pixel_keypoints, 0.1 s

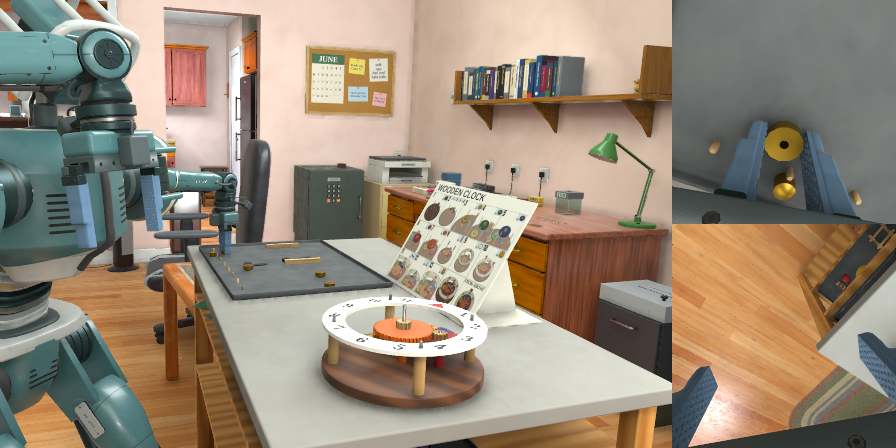R -266 7 731, 9 99 13, 36 -16 92, 110. L -343 78 1812, -3 98 17, 52 16 -84, 27. Base. Camera 424, 3 -98 -17

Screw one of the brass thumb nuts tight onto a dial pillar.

R274362500 L390478497391536503388535491
